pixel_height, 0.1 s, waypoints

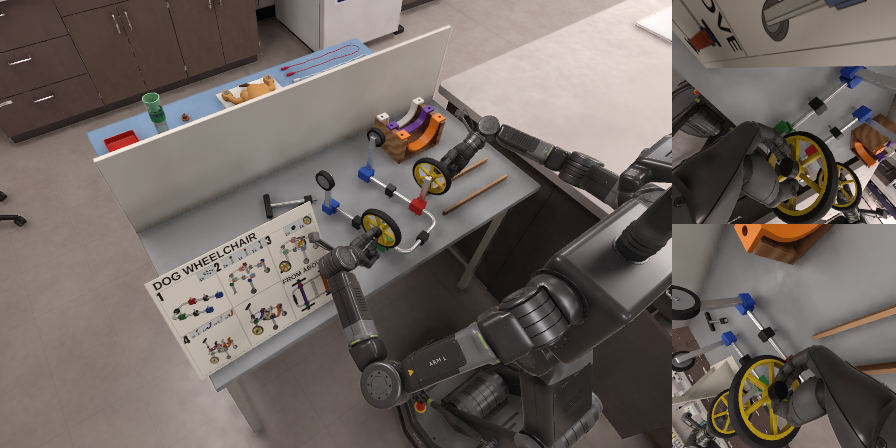R 364 1019 967, -65 0 -76, -28 93 24, 20, tips 15 28 124, 24 63 125, 6 63 125, -10 42 57, -21 41 51. L 145 1017 710, 66 0 75, 4 -100 -4, 36, tips 14 -21 124, 24 -72 125, 7 -72 126, -10 -40 66, -21 -39 59. Base. Camera 1179, 3 81 59, 100 -3 0

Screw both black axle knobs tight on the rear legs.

R436171160492500491486t501517494i498491497m500492497r501500500l500500500 L373234162501501501501t500500500i500500500m500499500r500499499l500500500 B500500500
